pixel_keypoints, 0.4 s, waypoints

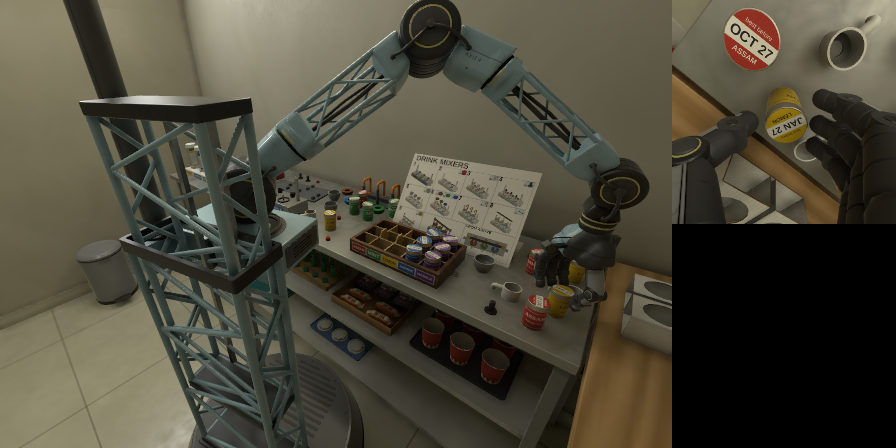R 547 159 726, 3 86 51, -5 -51 86, 56, tips 0 -40 176, 30 38 178, 0 39 178, -30 38 178. Base. Camera 1367, -3 -89 -46

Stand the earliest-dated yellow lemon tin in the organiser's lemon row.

R745537499735612507716583494t500507500i500493500m500493500r500493500 B500500500
